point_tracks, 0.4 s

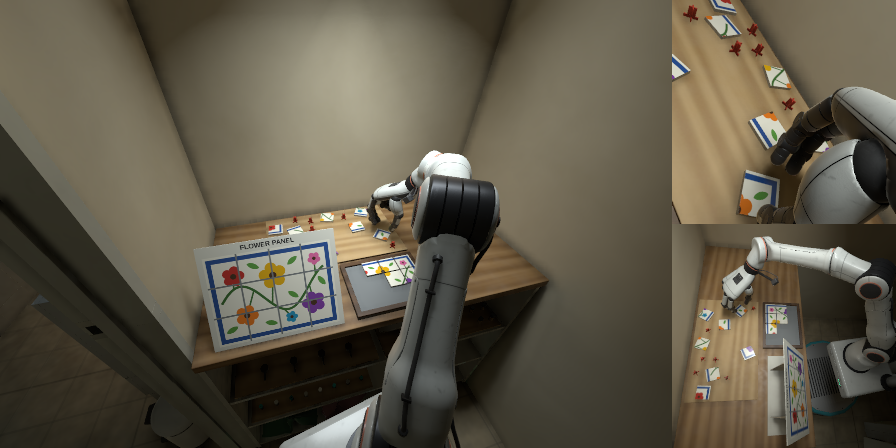R 178 -3 946, 2 78 62, -74 -41 54, 47, tips 21 32 176, 33 100 178, 9 100 178, -14 57 94, -31 56 84. Base. Camera 1517, 0 -78 -62
0: (386.3, 195.0, 0.871)
1: (390.3, 226.1, 0.928)
2: (375.4, 218.7, 0.963)
3: (0.021, 0.032, 0.176)
4: (0.033, 0.100, 0.178)
5: (0.009, 0.100, 0.178)
6: (-0.014, 0.057, 0.094)
7: (-0.031, 0.056, 0.084)
base: (0.000, 0.000, 0.000)

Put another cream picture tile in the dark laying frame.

0: (385.8, 197.6, 0.884)
1: (390.4, 226.9, 0.947)
2: (373.5, 221.8, 0.971)
3: (0.022, 0.033, 0.177)
7: (-0.030, 0.056, 0.084)
